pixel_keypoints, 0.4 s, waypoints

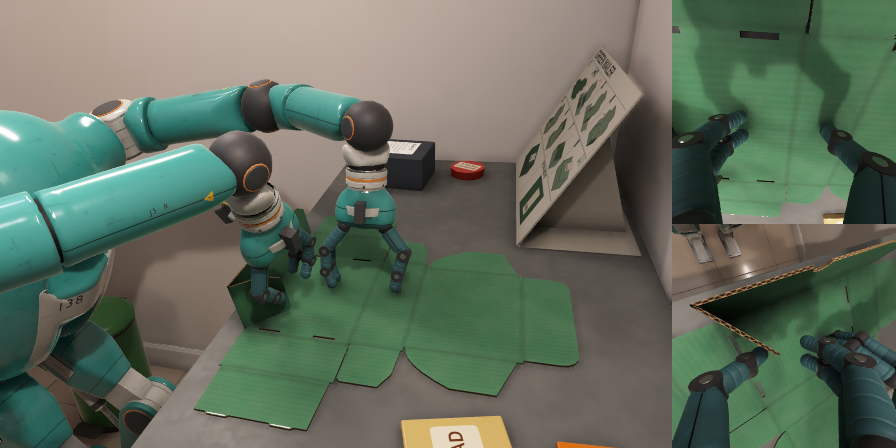R -68 82 772, 16 63 76, 50 -72 49, 35, tips 0 -26 145, 12 26 147, -12 26 147. L 43 85 837, 0 95 30, 96 9 -27, 80, tips 0 49 145, 12 -48 146, -12 -48 147. Base. Camera 1321, -7 -89 -44

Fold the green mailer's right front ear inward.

R419487548425588539445543546t500501501i500500500m500499500 L531483509560600509495586509t500502501i500501501m500500500 B500500500
